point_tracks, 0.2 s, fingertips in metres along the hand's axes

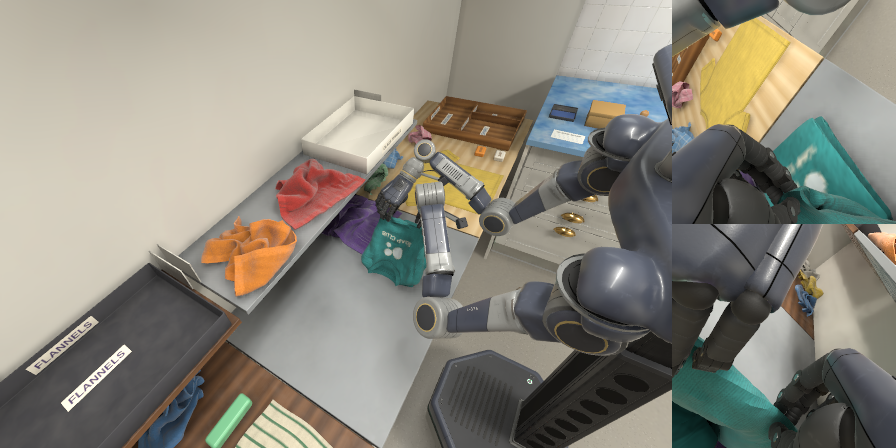R 182 -28 1122, -19 69 70, -64 45 -62, 3, tips 15 43 122, 21 60 125, 4 61 125, -13 56 122, -27 58 109. L 285 26 1056, -19 69 70, -64 45 -62, 0, tips 16 -44 122, 20 -58 125, 4 -58 125, -13 -54 122, -27 -56 109. Base. Camera 978, -8 -70 -71
0: (400.4, 187.8, 1.038)
1: (390.5, 213.2, 1.129)
2: (386.9, 216.2, 1.115)
3 thumb: (0.015, 0.043, 0.122)
4 index: (0.021, 0.060, 0.125)
5 middle: (0.004, 0.061, 0.125)
6 ring: (-0.013, 0.056, 0.122)
7 little: (-0.027, 0.058, 0.109)
10: (439.6, 204.0, 0.972)
11: (422.6, 232.7, 1.050)
12: (425.6, 229.8, 1.062)
13 thumb: (0.016, -0.044, 0.122)
14 index: (0.020, -0.058, 0.125)
15 middle: (0.004, -0.058, 0.125)
16 ring: (-0.013, -0.054, 0.122)
17 little: (-0.027, -0.056, 0.109)
base: (0.000, 0.000, 0.000)

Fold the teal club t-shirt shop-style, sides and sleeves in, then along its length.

0: (402.4, 186.9, 1.051)
1: (392.1, 213.0, 1.139)
2: (389.0, 215.5, 1.126)
3 thumb: (0.017, 0.055, 0.117)
4 index: (0.020, 0.050, 0.121)
5 middle: (0.005, 0.056, 0.123)
10: (441.3, 202.9, 0.984)
11: (424.3, 232.1, 1.060)
12: (427.2, 229.3, 1.072)
13 thumb: (0.018, -0.056, 0.117)
14 index: (0.020, -0.049, 0.122)
15 middle: (0.005, -0.055, 0.123)
